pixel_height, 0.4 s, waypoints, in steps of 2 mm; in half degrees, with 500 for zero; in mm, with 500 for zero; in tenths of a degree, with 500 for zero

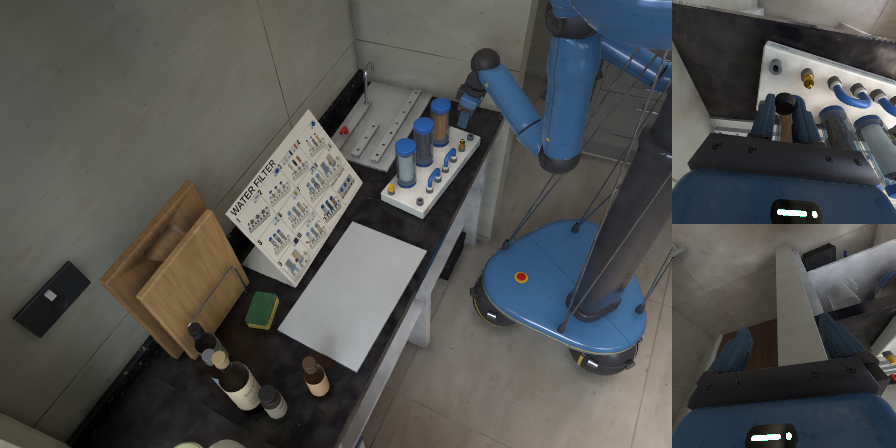R 551 1120 1348, -23 95 19, -62 0 -78, 94. L 250 1091 1206, -16 98 11, -53 1 -85, 27. Base. Camera 1988, -11 79 61, 99 13 0

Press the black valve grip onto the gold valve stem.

R552086434 L462132439500498500474 B500500500
